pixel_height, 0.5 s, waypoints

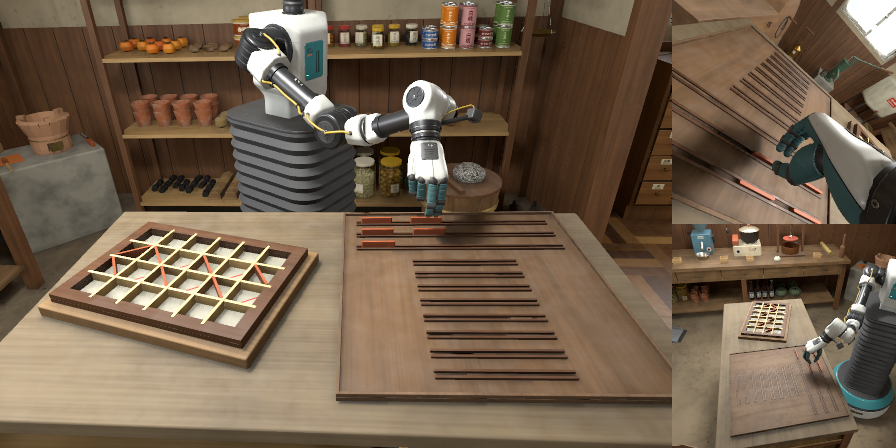R 188 457 854, 0 100 0, -3 0 -100, 13, tips 15 32 125, 21 60 125, 4 59 125, -9 38 59, -21 38 55. Base. Camera 531, -1 50 87, 100 3 0

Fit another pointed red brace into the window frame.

R430226029500501500500t500500500i500500500m500500500r500500500l501500500 B500500500
